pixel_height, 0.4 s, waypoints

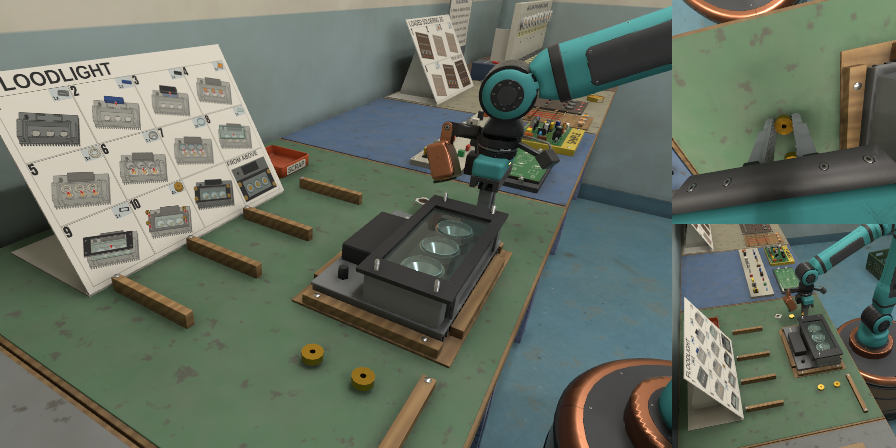R 277 372 749, 0 100 0, -49 0 -87, 23. Camera 388, 2 47 88, 100 -4 0

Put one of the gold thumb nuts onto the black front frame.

R485200047500500500477
